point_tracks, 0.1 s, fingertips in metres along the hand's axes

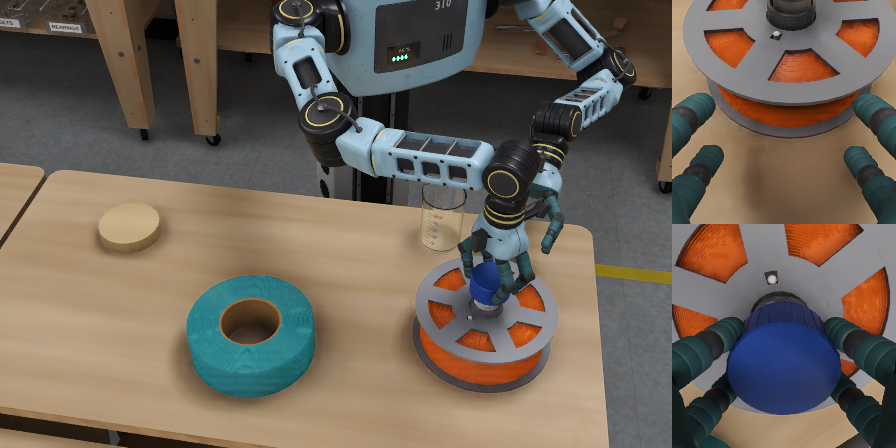R 246 88 1296, 1 73 68, 54 57 -62, 44, tips 20 -30 130, 19 30 131, -19 33 131, -19 -33 131. L 317 20 1425, -35 92 -18, -90 -28 32, 80, tips 19 48 131, 19 -48 131, -19 -48 131, -19 48 131. Base. Camera 1089, -1 -73 -68
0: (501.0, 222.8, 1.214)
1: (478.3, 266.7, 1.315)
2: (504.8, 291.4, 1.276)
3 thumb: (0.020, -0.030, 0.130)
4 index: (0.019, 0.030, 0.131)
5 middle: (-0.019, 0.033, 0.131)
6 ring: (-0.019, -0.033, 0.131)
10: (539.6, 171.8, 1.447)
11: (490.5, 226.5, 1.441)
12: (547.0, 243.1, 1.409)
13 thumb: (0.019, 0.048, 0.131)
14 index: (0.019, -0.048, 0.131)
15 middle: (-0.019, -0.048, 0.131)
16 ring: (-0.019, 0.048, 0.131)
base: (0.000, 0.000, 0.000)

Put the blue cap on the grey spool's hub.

0: (500.1, 223.5, 1.216)
1: (480.6, 269.9, 1.312)
2: (500.8, 288.9, 1.282)
3 thumb: (0.019, 0.001, 0.118)
4 index: (0.020, -0.017, 0.106)
5 middle: (-0.018, -0.017, 0.105)
6 ring: (-0.018, 0.015, 0.107)
10: (539.0, 173.3, 1.447)
11: (489.8, 228.0, 1.441)
12: (546.5, 244.6, 1.408)
13 thumb: (0.019, 0.049, 0.131)
14 index: (0.019, -0.049, 0.131)
16 ring: (-0.019, 0.049, 0.131)
